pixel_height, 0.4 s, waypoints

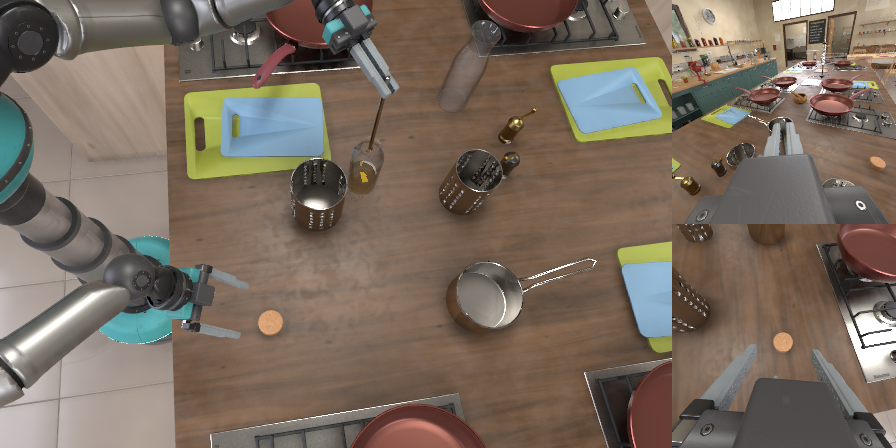R -121 866 154, 58 81 -5, -10 1 -100, 80. L 133 644 489, 57 25 -78, -81 0 -59, 6. Camera 1014, 7 93 35, 100 -7 0

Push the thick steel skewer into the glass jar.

R236308148500500500500 L378119272501499500494
